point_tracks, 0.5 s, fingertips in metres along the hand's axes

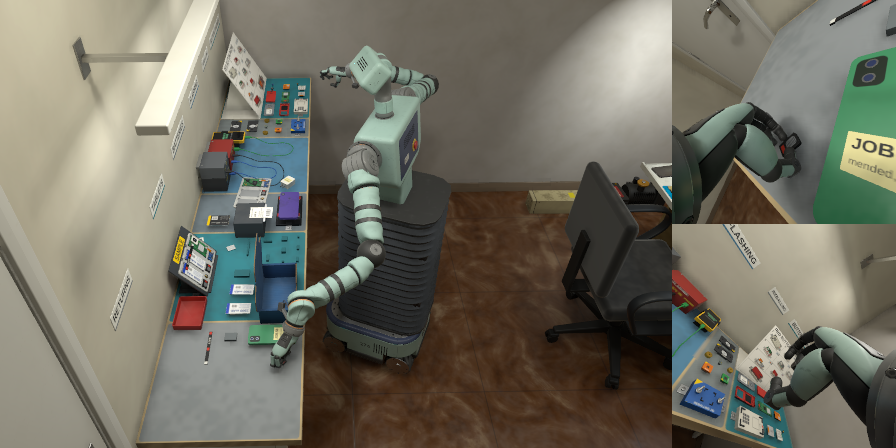R -41 -624 2483, -50 44 74, -82 -52 -24, 19, tips 14 17 91, 14 61 92, 6 37 62. L -165 420 1712, 0 75 66, 54 -56 63, 6, tips 15 -24 91, 15 -51 92, 6 -36 62. Base. Camera 1450, 0 -75 -66
0: (339.3, 63.8, 2.394)
1: (329.3, 84.2, 2.488)
2: (321.9, 79.0, 2.478)
3 thumb: (0.014, 0.017, 0.091)
4 index: (0.014, 0.061, 0.092)
5 middle: (0.006, 0.037, 0.062)
10: (278.0, 337.0, 1.632)
11: (283.3, 358.0, 1.720)
12: (278.1, 364.3, 1.703)
13 thumb: (0.015, -0.024, 0.091)
14 index: (0.015, -0.051, 0.092)
15 middle: (0.006, -0.036, 0.062)
base: (0.000, 0.000, 0.000)

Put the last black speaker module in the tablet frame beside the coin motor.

10: (277.5, 334.5, 1.624)
11: (282.2, 356.6, 1.710)
12: (278.2, 361.3, 1.698)
13 thumb: (0.014, -0.029, 0.088)
14 index: (0.015, -0.047, 0.089)
15 middle: (0.006, -0.036, 0.058)
